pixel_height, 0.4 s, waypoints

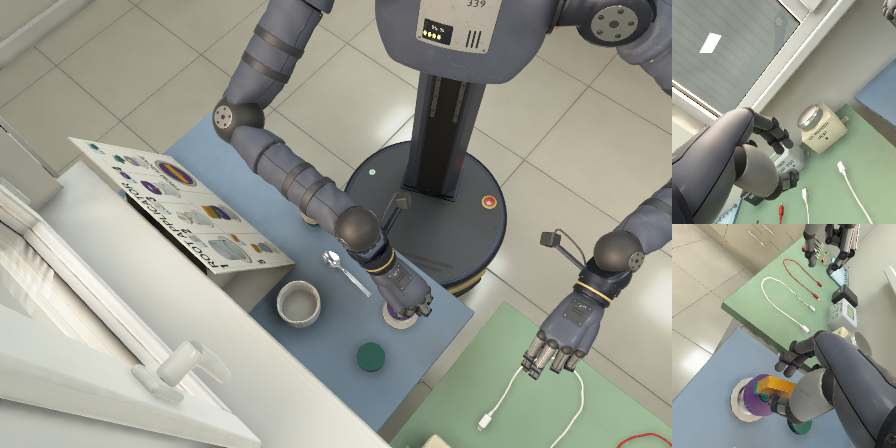R 82 1036 315, 1 100 -1, 76 -1 -65, 28, tips 15 25 124, 24 68 125, 7 68 125, -10 41 66, -22 40 59. L 290 971 179, -21 85 -49, 63 50 59, 26, tips 14 -26 124, 23 -67 125, 6 -67 125, -10 -40 66, -21 -39 60. Base. Camera 1144, -5 91 41, 100 5 0

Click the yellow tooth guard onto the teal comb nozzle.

R406286162494508497508t500496500i500504500m500504500r500500500l501499501 L537361173500500500501t500500500i500500500r500500499l500500500 B500500500
